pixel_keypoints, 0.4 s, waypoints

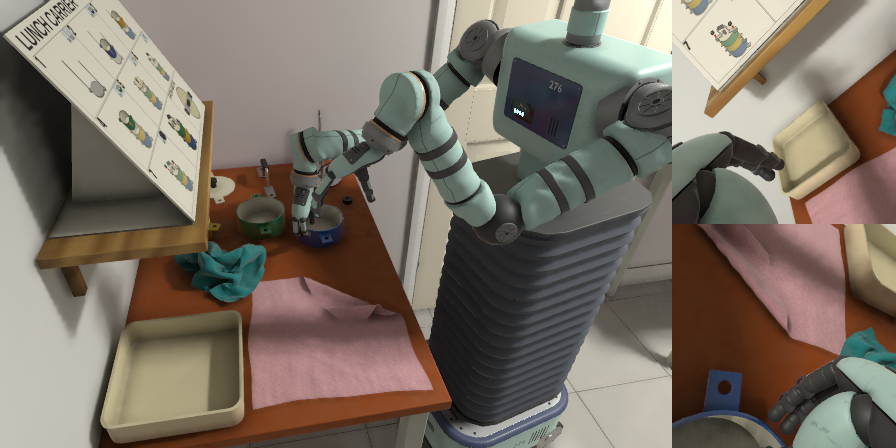R -66 6 1157, 14 57 81, -41 78 -48, 21, tips 12 22 105, 18 56 106, 3 56 105. L 14 -35 801, -1 81 59, 92 -22 33, 81, tips 13 10 103, 18 -89 104, 3 -90 105. Base. Camera 753, 1 -80 -59

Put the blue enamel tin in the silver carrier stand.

R462470517476505515469524515t500500500i500500500m500500501 L509371499534459499480477500 B500500500
